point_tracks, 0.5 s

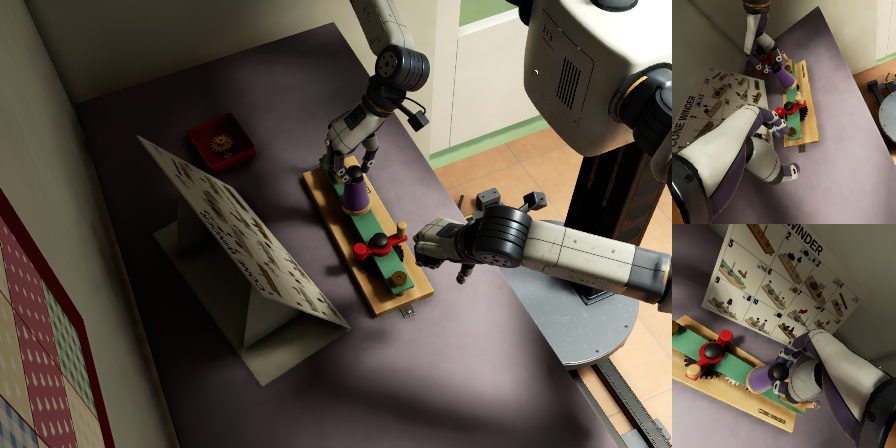R 34 -99 1449, 6 60 80, -92 34 -19, 22, tips 16 27 124, 24 65 125, 6 64 125, -10 42 56, -22 42 51. L 182 68 1290, 6 60 80, 68 56 -47, 50, tips 15 -14 124, 23 -79 126, 6 -79 126, -10 -40 66, -21 -39 59. Base. Camera 1252, -6 -60 -80
0: (350.4, 124.0, 1.354)
1: (363.7, 165.8, 1.453)
2: (343.0, 173.3, 1.445)
3: (0.016, 0.027, 0.124)
4: (0.024, 0.065, 0.125)
5: (0.006, 0.064, 0.125)
6: (-0.010, 0.042, 0.056)
7: (-0.022, 0.042, 0.051)
10: (449.6, 219.8, 1.195)
11: (461.2, 276.5, 1.274)
12: (429.7, 251.6, 1.307)
13: (0.015, -0.014, 0.124)
14: (0.023, -0.079, 0.126)
15: (0.006, -0.079, 0.126)
16: (-0.010, -0.040, 0.066)
17: (-0.021, -0.039, 0.059)
base: (0.000, 0.000, 0.000)

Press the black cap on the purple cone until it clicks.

0: (350.2, 123.5, 1.353)
1: (366.0, 164.5, 1.453)
2: (340.3, 173.8, 1.443)
3: (0.015, 0.022, 0.124)
4: (0.025, 0.070, 0.125)
5: (0.006, 0.068, 0.125)
6: (-0.011, 0.043, 0.056)
7: (-0.021, 0.041, 0.051)
10: (449.7, 219.9, 1.195)
11: (461.2, 276.5, 1.274)
12: (429.8, 251.6, 1.307)
13: (0.015, -0.014, 0.125)
16: (-0.010, -0.041, 0.066)
17: (-0.022, -0.039, 0.059)
